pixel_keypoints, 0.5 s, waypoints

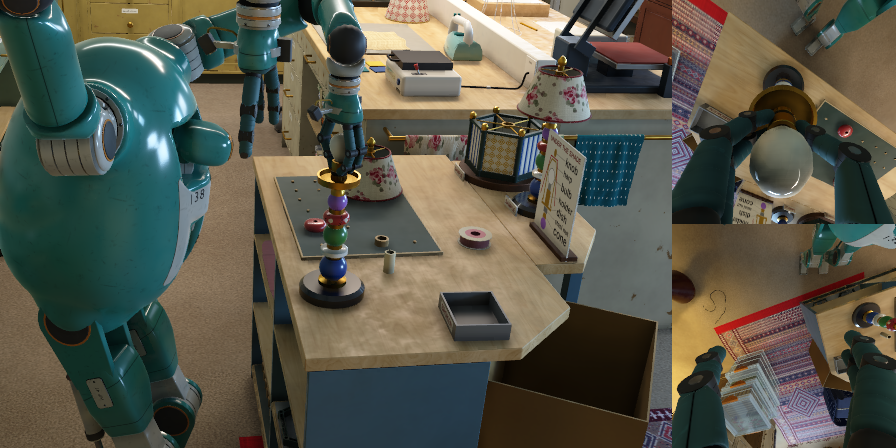R -112 -133 1226, -5 91 42, 11 -41 90, 126, tips 0 -75 146, 12 74 147, -12 74 147. L 6 -116 1687, -6 91 42, -65 -36 68, 21, tips 0 19 145, 12 -18 146, -12 -19 146. Base. Camera 1651, 6 -91 -42

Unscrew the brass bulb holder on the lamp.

R422232500 L506321498495410488508409508t500470484i500523490m500523491 B500500500
